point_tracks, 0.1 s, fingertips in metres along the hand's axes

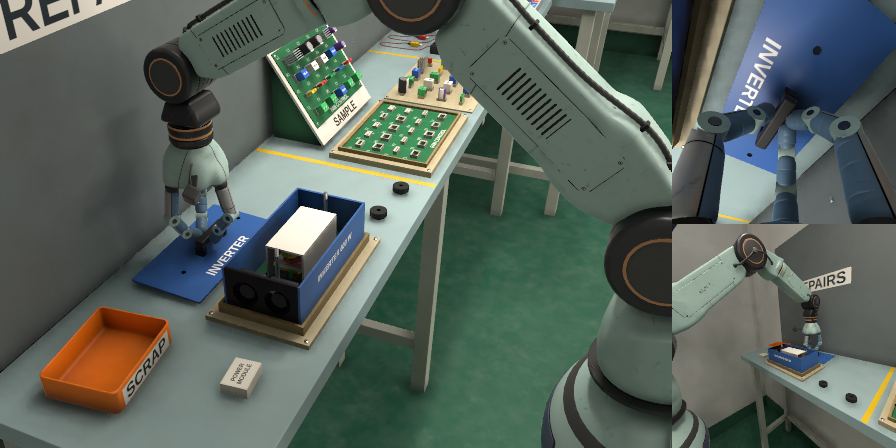R -194 11 1039, 0 84 55, -92 -21 33, 8, tips 0 -18 146, 7 7 143, -6 7 143. Base. Camera 613, 0 -84 -54
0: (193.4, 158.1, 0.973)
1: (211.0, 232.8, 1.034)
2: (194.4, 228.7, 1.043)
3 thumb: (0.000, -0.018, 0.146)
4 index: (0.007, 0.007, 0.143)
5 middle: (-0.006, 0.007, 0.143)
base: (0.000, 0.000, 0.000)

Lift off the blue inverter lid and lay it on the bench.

0: (194.4, 162.9, 0.976)
1: (209.3, 236.4, 1.039)
2: (197.6, 233.5, 1.045)
3 thumb: (0.000, -0.014, 0.144)
4 index: (0.004, 0.004, 0.141)
5 middle: (-0.004, 0.004, 0.141)
